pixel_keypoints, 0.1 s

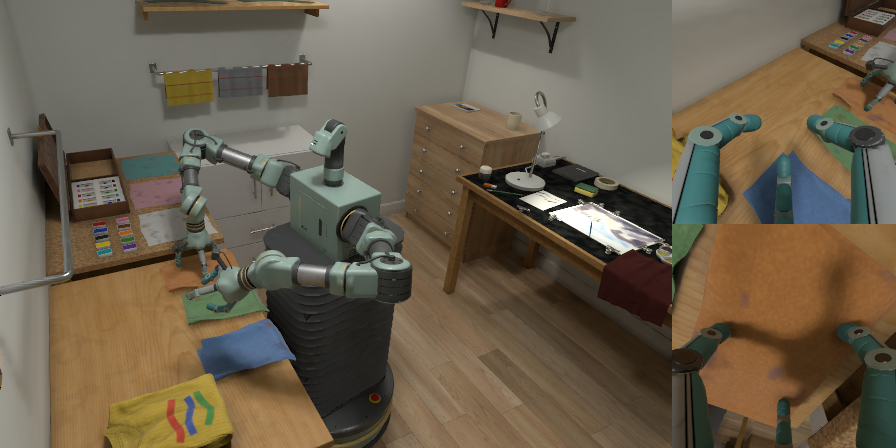R -475 144 1711, -5 86 50, -46 -47 76, 130, tips 0 -73 147, 63 36 146, -63 36 147. L -344 182 1270, -82 31 48, 2 -82 57, 59, tips 0 38 146, 33 -19 146, -32 -19 146. Base. Camera 1822, 4 -86 -50

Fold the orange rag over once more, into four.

R368514507377574509366542504t500501500i499499500m500500500 L401586500t500500500i500500500m500500500 B500500500
